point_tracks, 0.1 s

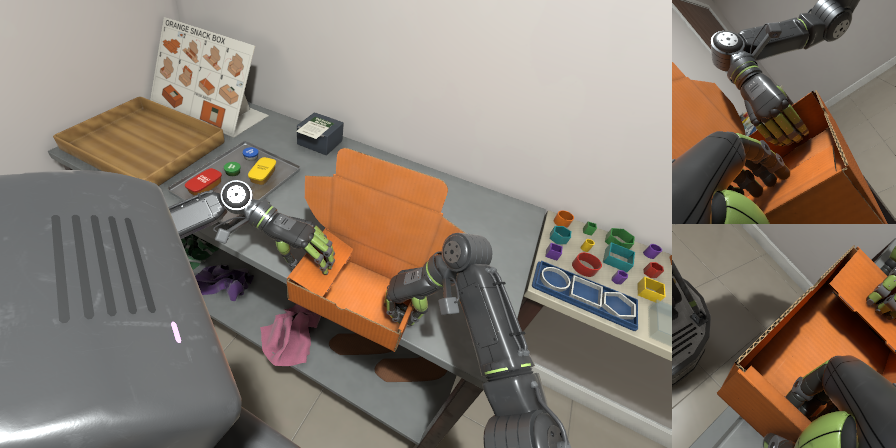R 150 200 794, 14 77 62, -94 -9 33, 3, tips 19 40 122, 20 59 124, 4 57 122, -12 55 120, -27 60 109. L -57 98 842, 38 79 49, -84 7 54, 61, tips 15 -12 125, 21 -86 126, 4 -89 125, -13 -85 121, -27 -86 110. Base. Camera 1564, 6 -71 -70
0: (404.5, 279.1, 0.719)
1: (411.6, 318.7, 0.790)
2: (400.5, 316.8, 0.798)
3: (0.019, 0.040, 0.122)
4: (0.020, 0.059, 0.124)
5: (0.004, 0.057, 0.122)
6: (-0.012, 0.055, 0.120)
7: (-0.027, 0.060, 0.109)
10: (285.8, 224.7, 0.784)
11: (295.3, 267.0, 0.864)
12: (324.4, 266.6, 0.821)
13: (0.015, -0.012, 0.125)
14: (0.021, -0.086, 0.126)
15: (0.004, -0.089, 0.125)
16: (-0.013, -0.085, 0.121)
17: (-0.027, -0.086, 0.110)
base: (0.000, 0.000, 0.000)

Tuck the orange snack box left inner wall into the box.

0: (403.8, 283.0, 0.727)
1: (410.6, 322.1, 0.797)
2: (401.2, 320.5, 0.803)
3: (0.020, 0.072, 0.105)
4: (0.020, 0.041, 0.116)
5: (0.004, 0.055, 0.121)
6: (-0.012, 0.055, 0.119)
7: (-0.027, 0.061, 0.109)
10: (290.1, 226.9, 0.783)
11: (296.0, 267.7, 0.865)
12: (323.7, 269.5, 0.830)
13: (0.015, -0.017, 0.125)
14: (0.021, -0.082, 0.126)
15: (0.004, -0.086, 0.125)
16: (-0.013, -0.084, 0.121)
17: (-0.027, -0.084, 0.110)
